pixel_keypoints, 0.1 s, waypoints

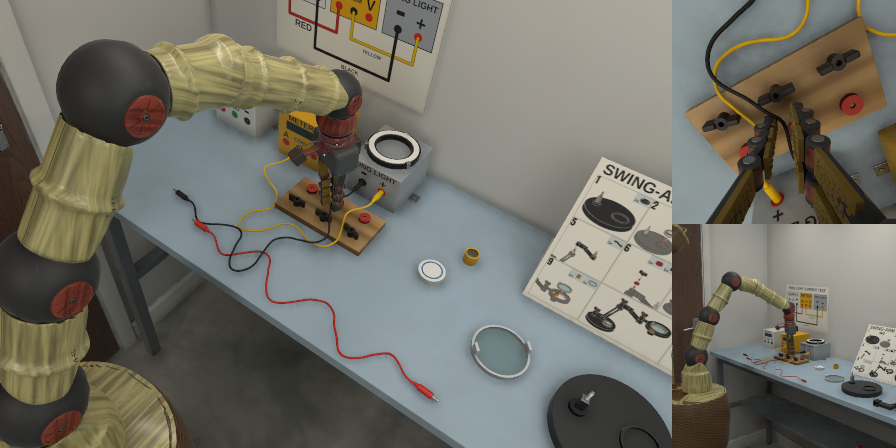R -4 -51 1106, -3 60 80, -50 -70 51, 14. Base. Camera 843, 9 -67 -74

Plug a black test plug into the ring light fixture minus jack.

R499390486502461486494444487 B500500500
